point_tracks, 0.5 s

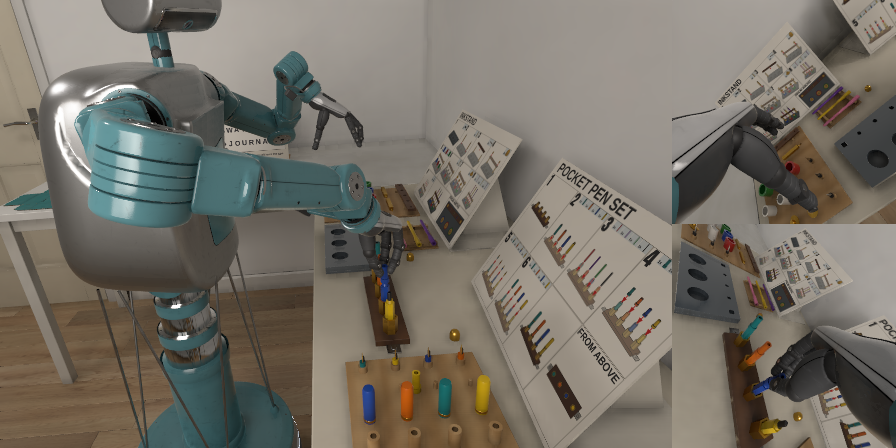R 86 79 783, 12 89 44, 70 -39 60, 3, tips 15 36 124, 23 54 125, 6 56 125. L 3 -214 1159, 7 91 40, -100 7 0, 96, tips 15 12 123, 21 -106 124, 4 -106 125. Base. Camera 492, -7 -91 -40
0: (377.7, 206.1, 0.730)
1: (378.4, 269.3, 0.776)
2: (386.6, 263.5, 0.790)
3: (0.015, 0.036, 0.124)
4: (0.023, 0.054, 0.125)
5: (0.006, 0.056, 0.125)
10: (333.2, 96.8, 1.110)
11: (314.7, 144.6, 1.159)
12: (357.9, 141.4, 1.159)
13: (0.015, 0.012, 0.123)
14: (0.021, -0.106, 0.124)
15: (0.004, -0.106, 0.125)
base: (0.000, 0.000, 0.000)

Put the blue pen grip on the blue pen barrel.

0: (377.8, 209.5, 0.733)
1: (379.2, 271.9, 0.779)
2: (386.1, 266.9, 0.791)
3: (0.016, 0.043, 0.123)
4: (0.023, 0.050, 0.124)
5: (0.006, 0.053, 0.124)
10: (333.3, 96.8, 1.110)
11: (314.7, 144.6, 1.158)
12: (357.9, 141.4, 1.159)
